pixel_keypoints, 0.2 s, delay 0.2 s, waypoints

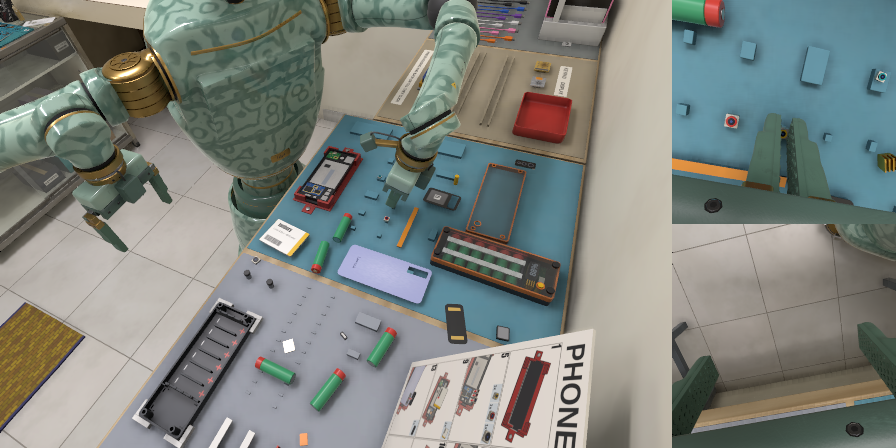R -353 -7 706, 9 62 78, 42 -73 54, 110. L 116 -51 781, -15 53 84, 44 -72 53, 7. Base. Camera 610, -9 -63 -77

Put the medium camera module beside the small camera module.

R272422501282533501331456500 L543367492534432485531442488 B500500500
